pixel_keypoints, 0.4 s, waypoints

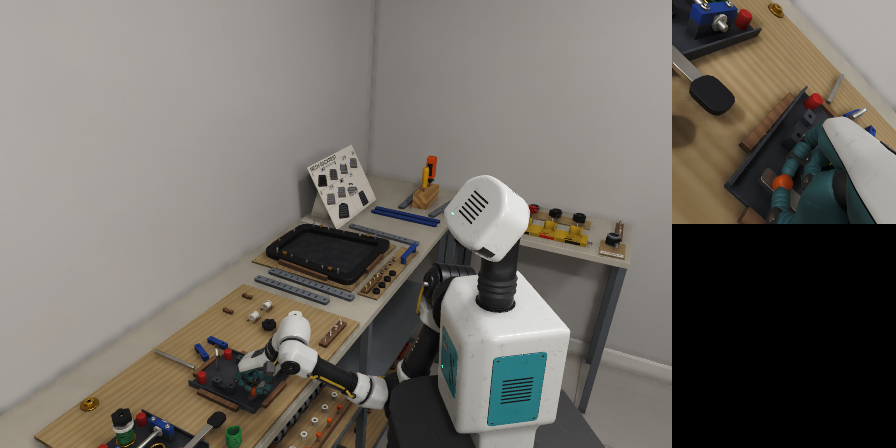R -207 426 1306, -2 91 42, -95 -15 27, 3, tips 18 33 107, 18 58 108, 7 45 63, -10 43 56, -22 42 51. Base. Camera 1773, 2 -91 -42

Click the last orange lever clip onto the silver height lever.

R416692500425752498411747502t499487499i498514499m500500505r500500503l501498502 B500500500
